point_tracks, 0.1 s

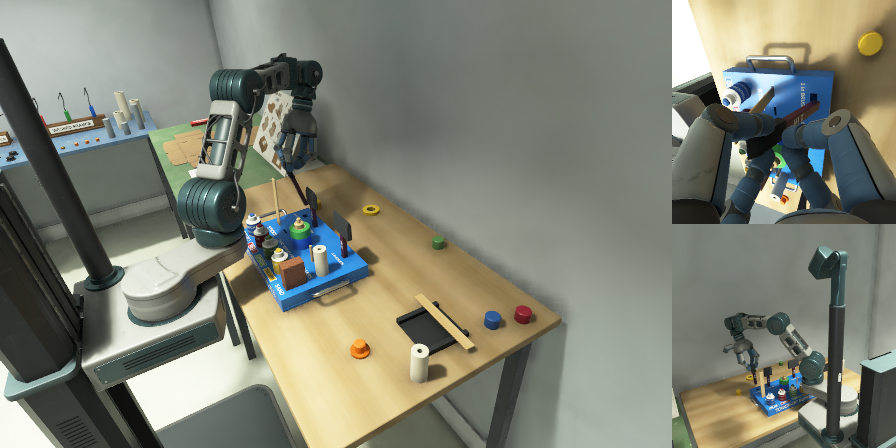R -123 -173 1182, -15 96 23, 94 21 -27, 16, tips 0 -26 157, 11 0 150, 0 9 150, -27 0 158. Base. Camera 676, -8 -84 -53
0: (298.8, 123.4, 1.154)
1: (288.0, 163.5, 1.187)
2: (299.0, 165.7, 1.177)
3: (0.000, -0.026, 0.157)
4: (0.011, 0.000, 0.150)
5: (0.000, 0.009, 0.150)
6: (-0.027, 0.000, 0.158)
base: (0.000, 0.000, 0.000)

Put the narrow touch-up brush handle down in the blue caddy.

0: (301.7, 130.0, 1.162)
1: (290.4, 169.6, 1.189)
2: (298.0, 171.4, 1.184)
3: (0.000, -0.019, 0.155)
4: (0.017, 0.000, 0.153)
5: (0.000, 0.015, 0.153)
6: (-0.013, 0.002, 0.152)
